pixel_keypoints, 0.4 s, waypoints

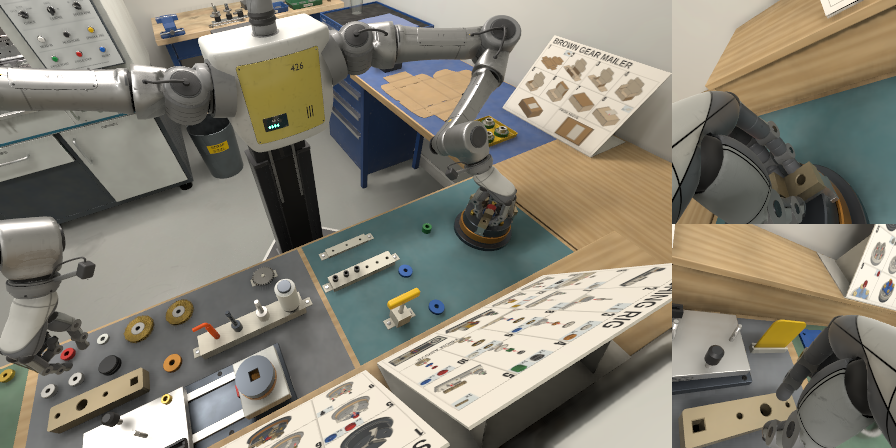R -495 245 575, 7 66 75, -28 73 -62, 10, tips 16 33 135, 17 71 136, 7 47 81, -11 43 71. L 412 -17 830, 10 66 75, -81 -38 44, 17, tips 16 -32 134, 26 -65 135, 7 -66 135, -11 -47 60. Camera 732, -6 -66 -75

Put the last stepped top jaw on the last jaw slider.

R185654500246678503231706497t500500499i500500500m500500500r500500500 L663439500641484503658494499t499504500i500495500m500495500r500501500
